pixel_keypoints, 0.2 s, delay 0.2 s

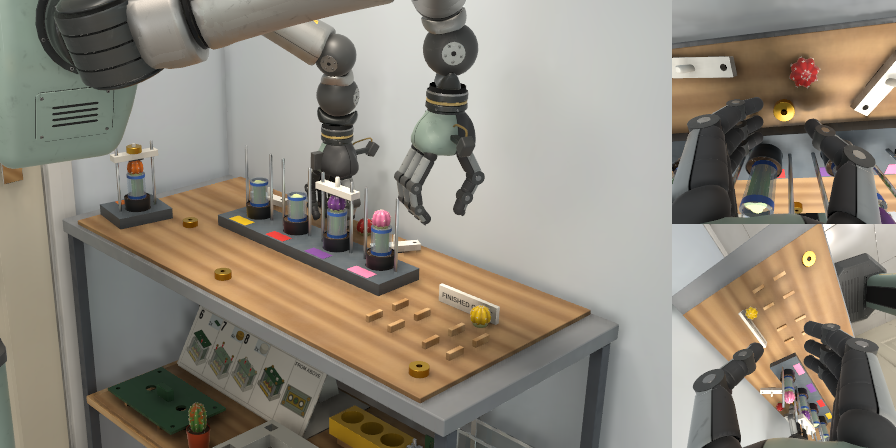R 152 -26 1510, -3 94 35, -94 8 -32, 47, tips 0 -33 145, 23 31 147, 0 32 147, -23 31 147. L 0 -17 1937, -2 92 38, 55 33 -77, 48, tips 0 34 145, 23 -32 146, 0 -32 147, -23 -32 146. Base. Camera 1578, 1 -93 -36

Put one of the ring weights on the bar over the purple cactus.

R607355500621470500581475500t500500500i500500500m500500500r500500500 L501415506509512507491496505t500496500i500502500m500503500r500501500 B500500500
